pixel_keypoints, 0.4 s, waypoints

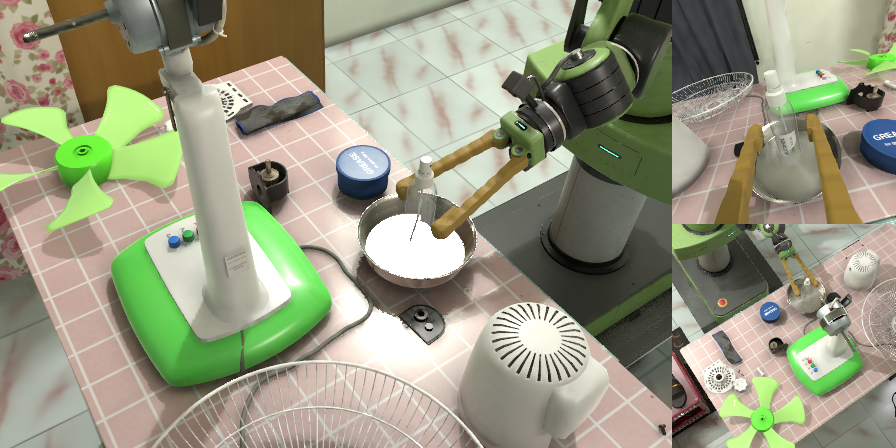R 108 -21 795, -82 57 -7, -49 -63 60, 60. Camera 643, 0 -69 -72

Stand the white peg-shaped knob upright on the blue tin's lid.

R691319466627438503604405477
